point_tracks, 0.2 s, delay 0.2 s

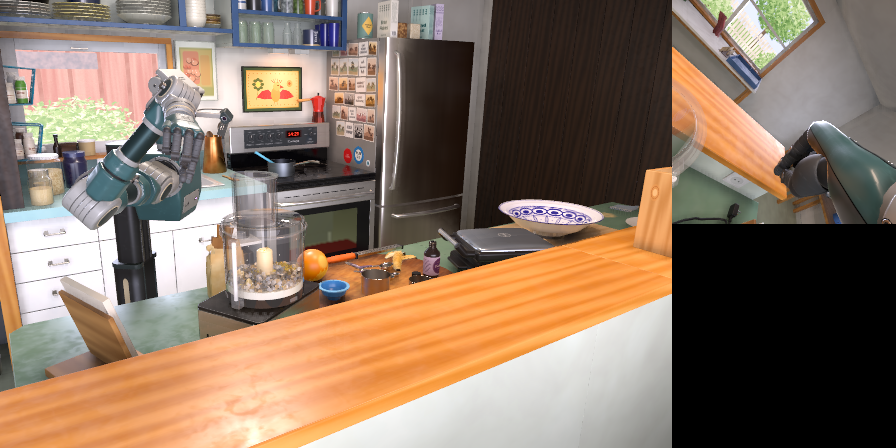R -286 -90 1020, -5 99 -16, 45 -12 -88, 0, tips 8 45 122, 18 44 123, 6 44 74, -10 40 66, -21 39 59. Base. Camera 612, 1 -96 -27
0: (192.0, 116.8, 1.039)
1: (185.4, 177.4, 1.029)
2: (187.5, 175.4, 1.012)
3: (0.008, 0.045, 0.122)
4: (0.018, 0.044, 0.123)
5: (0.006, 0.044, 0.074)
6: (-0.010, 0.040, 0.066)
7: (-0.021, 0.039, 0.059)
base: (0.000, 0.000, 0.000)

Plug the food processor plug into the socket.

0: (170.0, 155.1, 0.972)
1: (168.0, 220.5, 0.981)
2: (166.8, 220.5, 0.961)
3: (0.015, 0.037, 0.124)
4: (0.016, 0.056, 0.125)
6: (-0.010, 0.041, 0.065)
7: (-0.021, 0.040, 0.059)
